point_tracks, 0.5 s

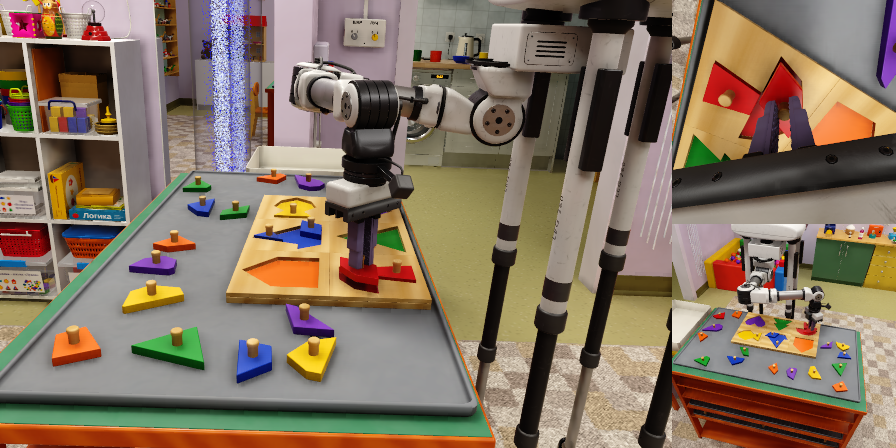R 37 50 823, -4 94 34, -73 21 -65, 13. Base. Camera 388, 4 -94 -34
0: (364.7, 178.5, 0.783)
1: (367.8, 254.1, 0.834)
2: (352.3, 259.6, 0.813)
base: (0.000, 0.000, 0.000)

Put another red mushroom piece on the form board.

0: (364.5, 184.0, 0.785)
1: (364.6, 260.0, 0.833)
2: (355.2, 263.4, 0.820)
